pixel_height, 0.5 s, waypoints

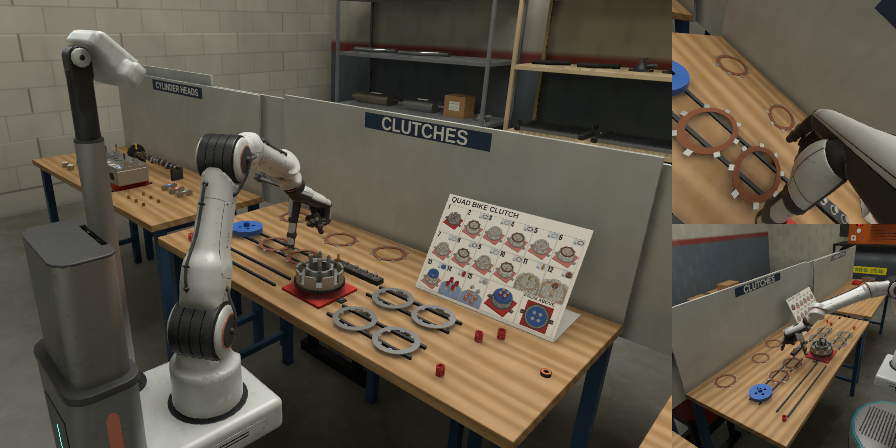R -84 661 1603, 1 100 -2, 60 1 80, 91, tips 22 -10 177, 21 143 178, 9 62 105, -14 57 94, -30 55 85. Base. Camera 755, 1 36 93, 100 -2 0

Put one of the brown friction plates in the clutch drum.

R303254017502499501501t500499500i500500500m500499501r500500500l500500500 B500500500
